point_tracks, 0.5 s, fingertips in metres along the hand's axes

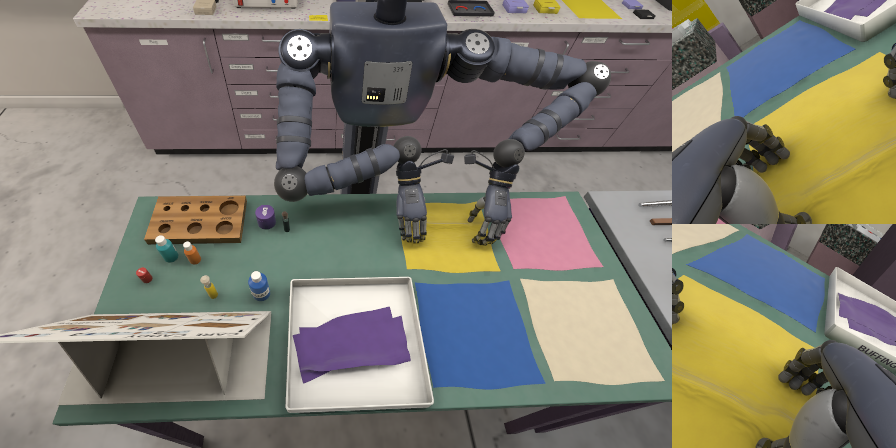R 230 11 1007, 17 62 76, -1 78 -63, 61, tips 15 8 124, 21 83 125, 4 84 125, -13 84 122, -27 84 111. L 391 15 1010, -22 61 76, 1 -78 63, 59, tips 16 -9 124, 21 -83 125, 4 -85 125, -13 -83 122, -27 -85 109. Base. Camera 826, 3 -59 -80
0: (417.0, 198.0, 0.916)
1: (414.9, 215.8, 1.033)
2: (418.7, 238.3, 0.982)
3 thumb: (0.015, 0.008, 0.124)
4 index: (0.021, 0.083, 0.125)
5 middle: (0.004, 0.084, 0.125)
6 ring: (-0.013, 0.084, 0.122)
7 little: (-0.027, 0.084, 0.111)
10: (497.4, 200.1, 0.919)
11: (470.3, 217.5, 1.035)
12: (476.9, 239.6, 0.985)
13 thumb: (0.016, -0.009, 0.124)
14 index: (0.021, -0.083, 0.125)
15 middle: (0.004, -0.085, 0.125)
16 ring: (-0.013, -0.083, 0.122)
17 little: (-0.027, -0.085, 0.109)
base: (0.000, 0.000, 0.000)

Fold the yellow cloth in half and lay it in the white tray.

0: (416.9, 198.3, 0.918)
1: (414.8, 216.4, 1.034)
2: (418.5, 238.3, 0.985)
3 thumb: (0.015, 0.010, 0.124)
5 middle: (0.004, 0.083, 0.125)
7 little: (-0.027, 0.086, 0.109)
10: (497.4, 200.6, 0.920)
11: (472.3, 224.2, 1.022)
12: (475.1, 233.6, 1.000)
13 thumb: (0.016, -0.036, 0.122)
14 index: (0.021, -0.064, 0.123)
15 middle: (0.004, -0.068, 0.125)
16 ring: (-0.013, -0.066, 0.122)
17 little: (-0.027, -0.069, 0.109)
